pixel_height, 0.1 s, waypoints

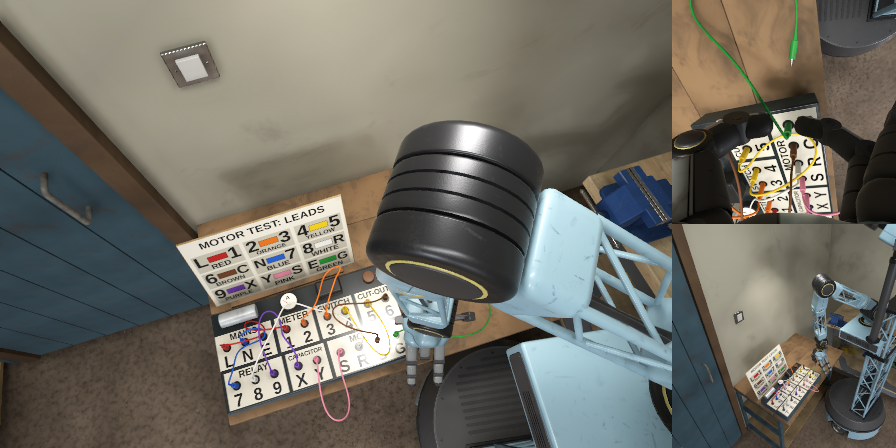R 138 1036 197, 4 100 8, 1 8 -100, 22, tips 0 -24 158, 30 122 159, 0 22 160, -30 125 157. Camera 1172, -6 91 42, 100 6 0

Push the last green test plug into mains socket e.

R430329105492504521501t500499501i500503497m500500500r500500500
